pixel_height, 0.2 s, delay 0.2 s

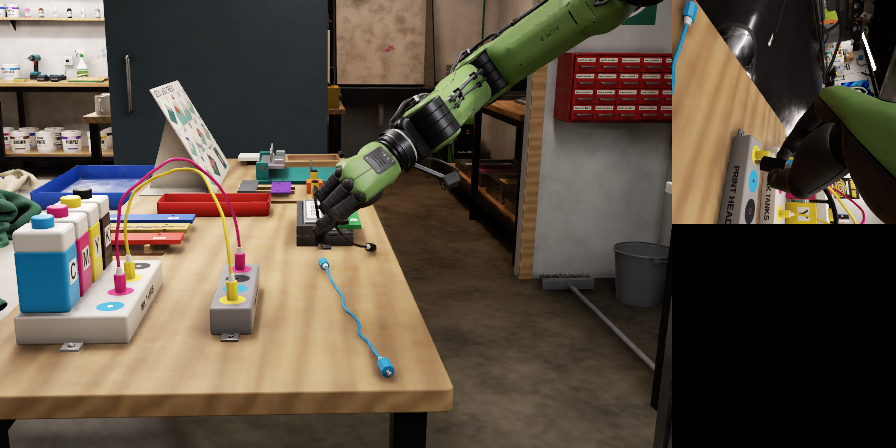R -16 257 1010, -67 73 13, -34 -15 -93, 3, tips 16 34 124, 16 60 125, 7 45 63, -10 43 56. Base. Camera 388, 0 24 97, 100 -1 0

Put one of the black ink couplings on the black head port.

R251231114519528507497t501518494i503483494m500500500r500500500 B500500500
